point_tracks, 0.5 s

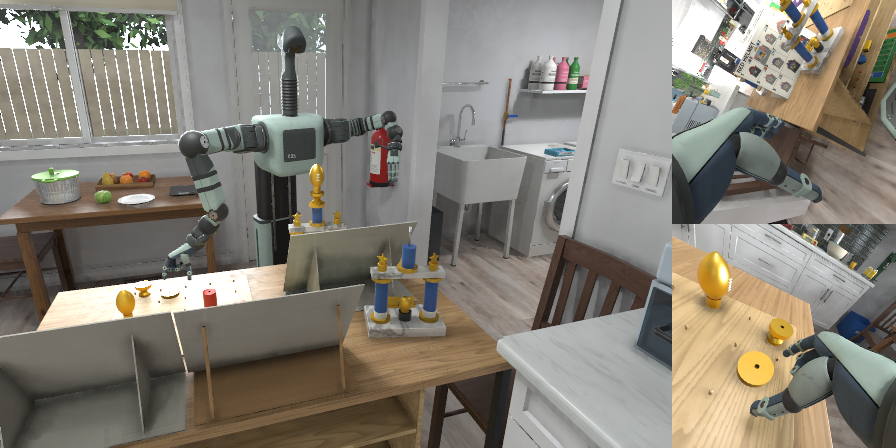R -531 176 1451, -3 100 -3, -100 -3 1, 48, tips 13 -2 104, 13 81 106, 5 36 62, -8 34 55. L 240 -208 1907, 1 94 34, 11 -34 93, 81, tips 13 10 103, 18 -89 104, 3 -90 105, -11 -90 102. Base. Camera 1507, 1 -94 -34
0: (177.3, 239.9, 1.454)
1: (186.2, 276.1, 1.451)
2: (165.9, 275.5, 1.451)
3: (0.013, -0.002, 0.104)
4: (0.013, 0.081, 0.106)
5: (0.005, 0.036, 0.062)
6: (-0.008, 0.034, 0.055)
10: (390.8, 148.5, 1.866)
11: (389.7, 173.0, 1.954)
12: (389.8, 178.6, 1.860)
13: (0.013, 0.010, 0.103)
14: (0.018, -0.089, 0.104)
15: (0.003, -0.090, 0.105)
16: (-0.011, -0.090, 0.102)
base: (0.000, 0.000, 0.000)

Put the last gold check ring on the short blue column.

0: (177.5, 240.5, 1.457)
1: (186.3, 276.6, 1.454)
2: (166.2, 276.1, 1.454)
6: (-0.008, 0.034, 0.054)
10: (390.8, 148.5, 1.866)
11: (389.7, 173.1, 1.954)
12: (389.8, 178.6, 1.860)
